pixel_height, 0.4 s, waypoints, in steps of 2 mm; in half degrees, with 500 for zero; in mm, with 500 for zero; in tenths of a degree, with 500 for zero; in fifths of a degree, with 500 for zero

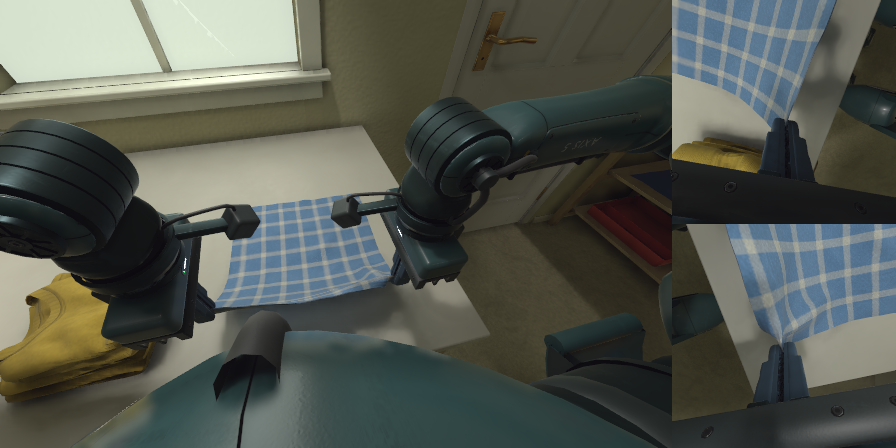R 93 323 191, -1 100 4, -24 -4 97, 3. L -162 306 130, -1 100 8, 23 8 -97, 2. Base. Head -14 49. Camera 1228, 0 75 66, 100 0 0

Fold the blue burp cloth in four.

R408264471496500499504 L188301480493500498498 B500500500 E499500
